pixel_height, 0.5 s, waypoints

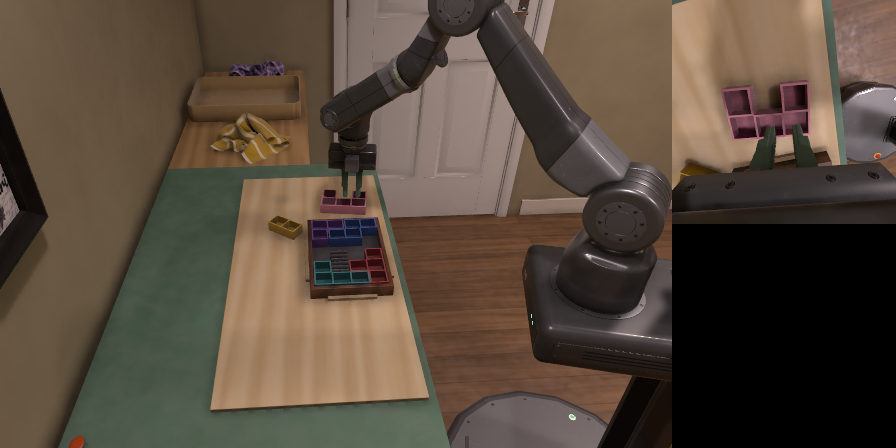R 40 680 1111, 0 100 0, 100 0 -7, 20. Base. Camera 746, 0 57 82, 100 0 0

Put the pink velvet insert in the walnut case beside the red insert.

R350203029500500500500 B500500500
